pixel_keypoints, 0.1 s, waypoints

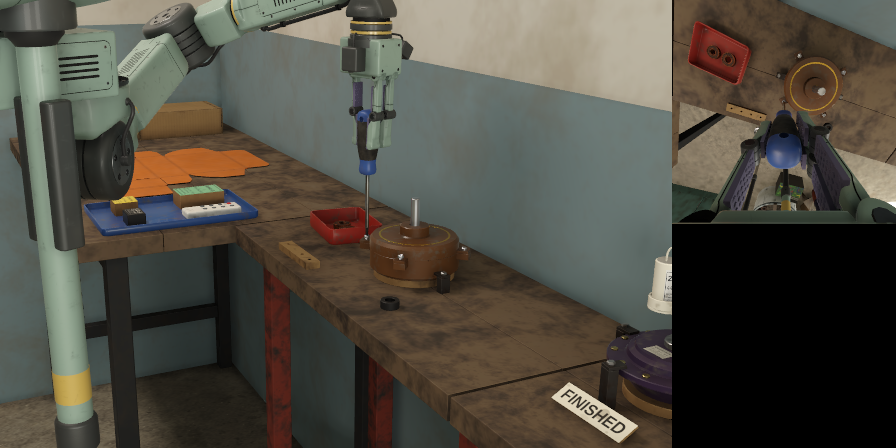R 51 -139 1394, -1 96 27, 69 21 -70, 31. Base. Camera 1282, 0 -96 -28

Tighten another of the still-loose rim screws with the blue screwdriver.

R535251499531364501533372498 B500500500
